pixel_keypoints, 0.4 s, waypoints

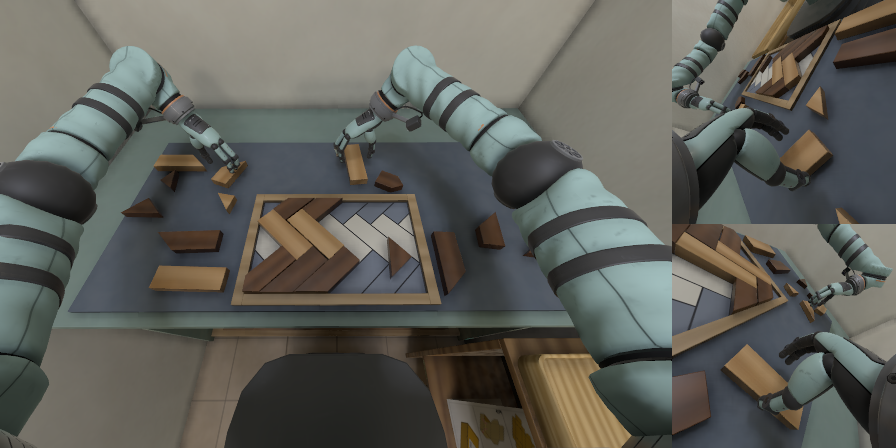R 50 -174 571, 0 53 85, -99 10 -6, 57, tips 13 4 104, 20 74 105, 6 74 106. L -284 -149 554, 0 53 85, -93 -32 20, 57, tips 13 -4 104, 20 -74 105, 6 -74 105. Base. Head 0 45. Camera 449, 0 -53 -85

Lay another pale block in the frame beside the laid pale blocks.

R523330499535395499503399499t500501500i500500500m500500500 L360341499372403501400416498t500500500i500500500m500500500 B500500500
